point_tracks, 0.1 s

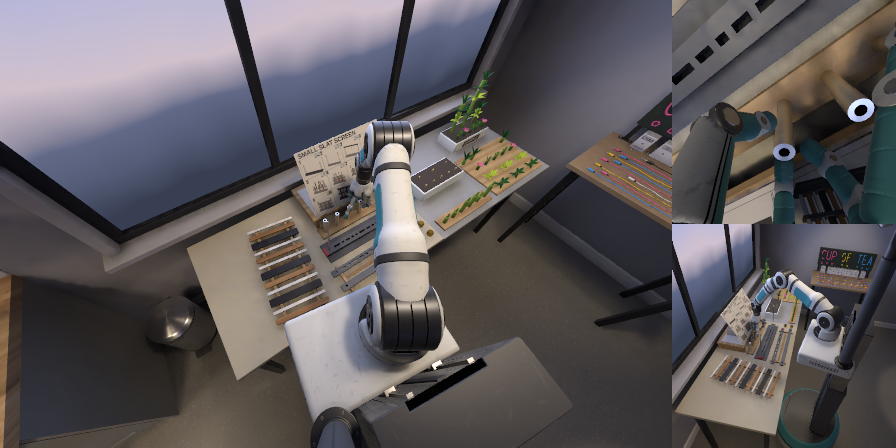R 114 -102 1170, 0 55 84, -56 -69 45, 31, tips 0 -24 147, 112 -36 130, 14 19 146, -14 19 146, -113 -37 129. Base. Camera 1015, 0 -55 -83
0: (361.6, 183.9, 1.070)
1: (362.7, 204.9, 1.159)
2: (356.0, 197.8, 1.182)
3: (0.000, -0.024, 0.147)
4: (0.112, -0.036, 0.130)
5: (0.014, 0.019, 0.146)
6: (-0.014, 0.019, 0.146)
7: (-0.113, -0.037, 0.129)
base: (0.000, 0.000, 0.000)

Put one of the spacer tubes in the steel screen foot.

0: (361.6, 183.8, 1.070)
1: (362.0, 204.1, 1.161)
2: (356.7, 198.4, 1.180)
3: (0.000, -0.018, 0.146)
4: (0.113, -0.036, 0.129)
5: (0.011, 0.015, 0.146)
6: (-0.011, 0.015, 0.146)
7: (-0.112, -0.036, 0.130)
